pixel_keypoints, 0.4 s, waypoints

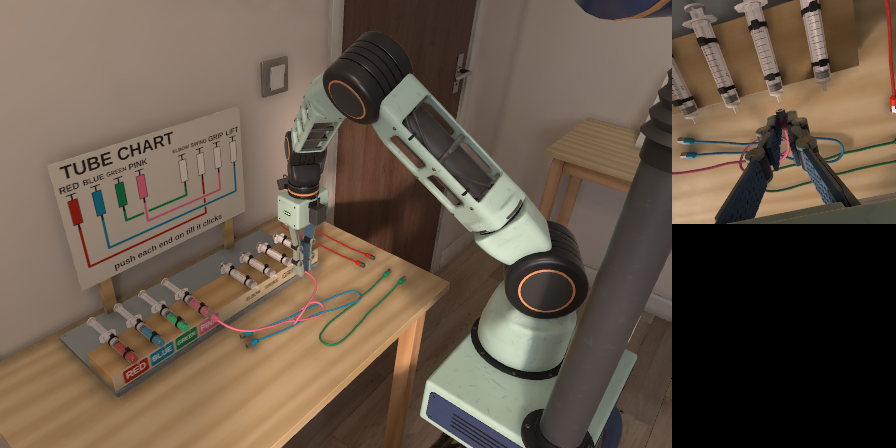R -74 90 1170, -4 85 52, 64 -38 67, 10. Base. Camera 781, 4 -84 -53

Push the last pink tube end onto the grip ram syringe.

R466490500463562503469557497 B500500500
